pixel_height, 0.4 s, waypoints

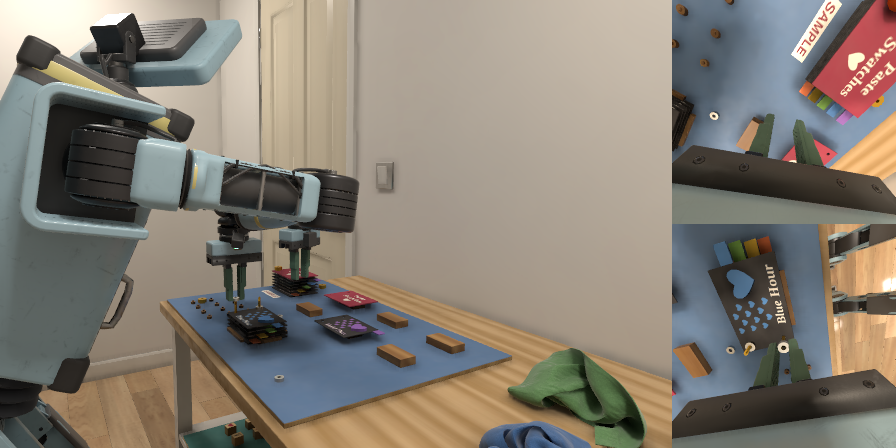R -221 273 1026, 0 100 0, -86 0 -51, 15. L -93 270 1227, -1 100 1, 61 0 80, 28. Base. Camera 358, 0 11 99, 100 -1 0

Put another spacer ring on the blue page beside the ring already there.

R234302066500500500485 L299273088
